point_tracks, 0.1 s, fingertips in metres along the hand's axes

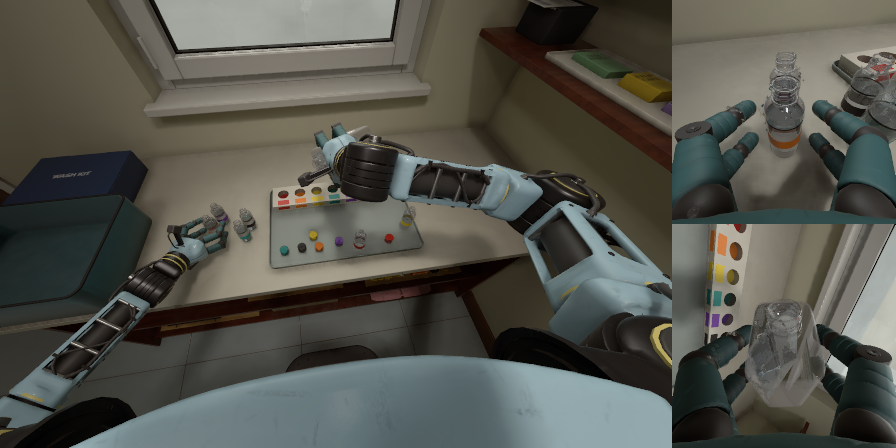R -5 -152 494, -22 -38 90, -36 -83 -43, 50, tips 19 -33 131, 19 33 131, -19 33 131, -19 -33 131. L -368 12 664, 16 -57 81, 98 15 -9, 52, tips 19 34 131, 19 -34 131, -19 -35 131, -19 34 131. Base. Head -8 56. Camera 603, 0 -56 -83
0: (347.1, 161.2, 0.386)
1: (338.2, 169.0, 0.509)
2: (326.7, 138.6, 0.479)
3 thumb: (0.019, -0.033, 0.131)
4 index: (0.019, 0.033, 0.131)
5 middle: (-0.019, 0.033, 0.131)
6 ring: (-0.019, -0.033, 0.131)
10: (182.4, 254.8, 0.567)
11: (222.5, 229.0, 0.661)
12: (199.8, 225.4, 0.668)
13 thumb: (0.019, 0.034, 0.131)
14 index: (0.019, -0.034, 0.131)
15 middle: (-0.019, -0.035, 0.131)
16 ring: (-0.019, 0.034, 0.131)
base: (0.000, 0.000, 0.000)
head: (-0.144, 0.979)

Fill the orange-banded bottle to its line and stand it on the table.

0: (347.1, 161.2, 0.386)
1: (337.1, 165.9, 0.506)
2: (328.0, 141.8, 0.482)
3 thumb: (0.019, -0.014, 0.127)
4 index: (0.019, 0.006, 0.123)
5 middle: (-0.019, 0.005, 0.123)
6 ring: (-0.019, -0.005, 0.123)
10: (176.8, 252.7, 0.548)
11: (218.8, 226.4, 0.642)
12: (195.6, 222.8, 0.649)
